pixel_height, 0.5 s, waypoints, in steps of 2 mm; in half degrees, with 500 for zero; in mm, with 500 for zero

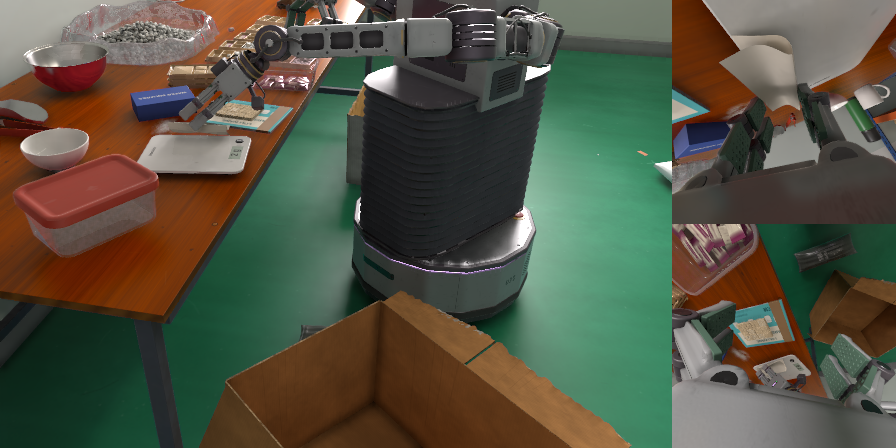R -58 442 1505, -23 95 -19, 64 0 -77, 112. L -296 549 1288, -76 64 -10, -1 -17 -98, 43. Camera 1359, 1 54 84, 100 -1 0

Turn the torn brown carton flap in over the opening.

R308036459 L195108412
